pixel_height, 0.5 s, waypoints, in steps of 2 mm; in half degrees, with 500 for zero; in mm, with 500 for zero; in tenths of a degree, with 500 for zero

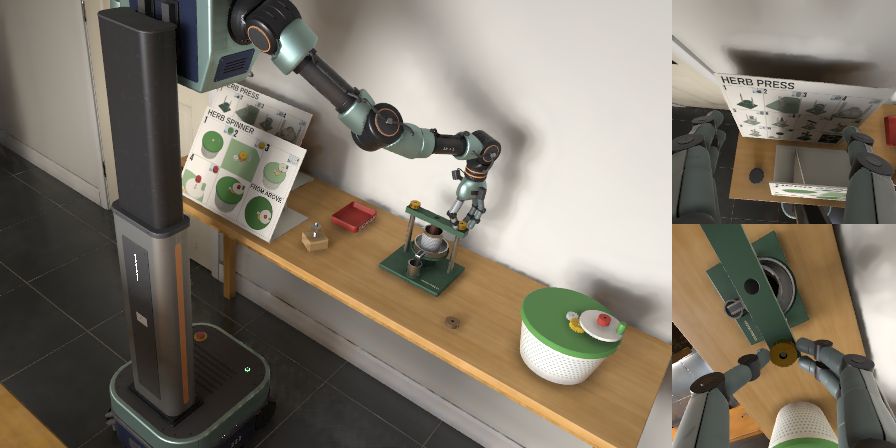R 442 890 1391, -1 100 -1, 86 1 51, 29, tips 0 -23 145, 12 21 146, -12 24 147. L -270 700 1923, 28 87 41, 82 0 -57, 126, tips 0 75 145, 12 -74 147, -12 -74 147. Base. Camera 1862, 6 55 83, 100 -10 0

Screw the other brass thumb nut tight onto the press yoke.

R462222486501368500499t500501500i500500500m500500500 L231065581 B500500500
